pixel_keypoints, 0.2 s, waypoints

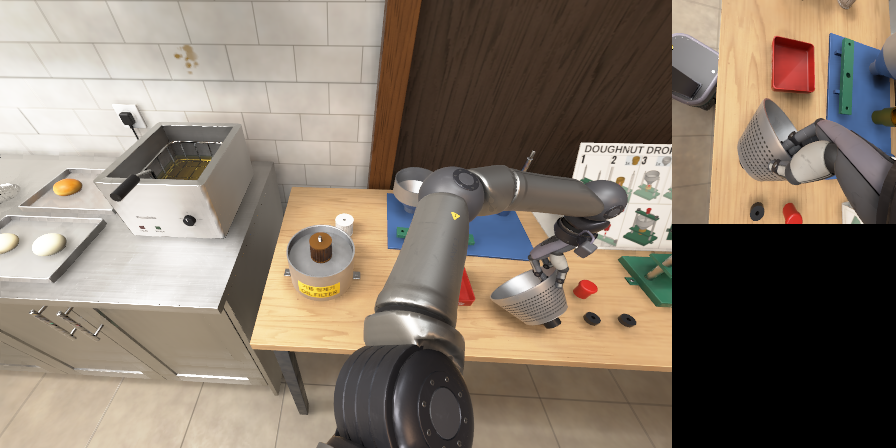R 463 126 598, 38 91 19, -50 3 87, 1, tips 12 32 104, 18 45 105, 5 45 106, -9 36 46. Base. Head -61 45. Camera 648, 0 -71 -71

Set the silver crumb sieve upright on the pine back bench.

R701511499722588495707585504t500497500i499504500m501503499r500500500 B500500500
